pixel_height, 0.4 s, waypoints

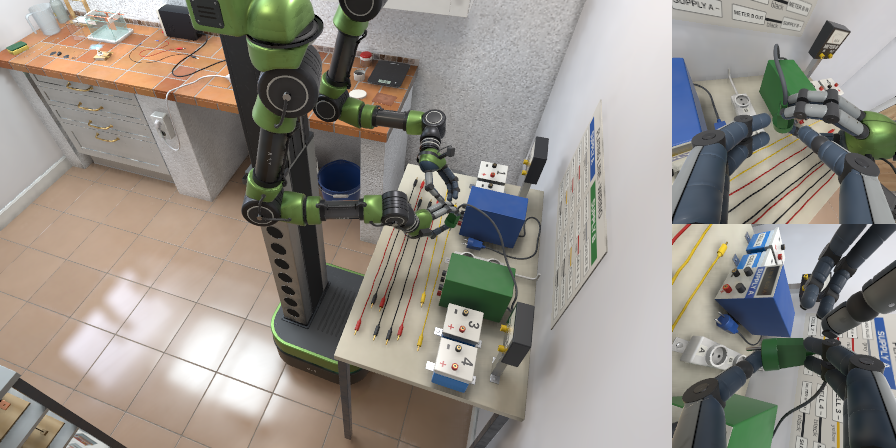R 296 975 849, 87 29 39, 25 -95 17, 40, tips 0 -28 145, 12 29 146, -12 29 146. L 289 936 901, 33 55 -76, -78 -29 -55, 30, tips 0 24 145, 12 -23 147, -12 -23 147. Base. Camera 1180, -3 76 65, 100 4 0

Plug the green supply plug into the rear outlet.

R449218205500499499485t500527490i500476493m500477493 L447200238501500500499t500500500i500500500m500500500 B500500500
